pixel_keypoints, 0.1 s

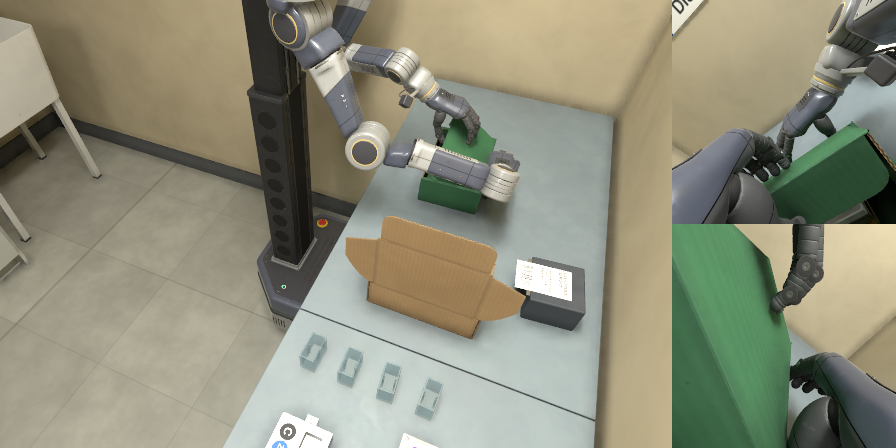R 412 -121 1256, 14 36 92, 34 -89 29, 87, tips 15 -4 125, 20 99 125, 4 98 126, -13 99 121, -27 99 105. L 314 -223 1228, 26 71 65, -90 -6 43, 53, tips 14 -12 124, 21 -79 125, 4 -79 125, -13 -80 121, -27 -82 109. Base. Camera 1783, 0 -67 -74

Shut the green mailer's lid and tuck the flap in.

R659398501646458500657404502t501500500i502500500m500500500r500500500l500499501 L610318512604378508625377514t502490500i500500500m500500500l500500500
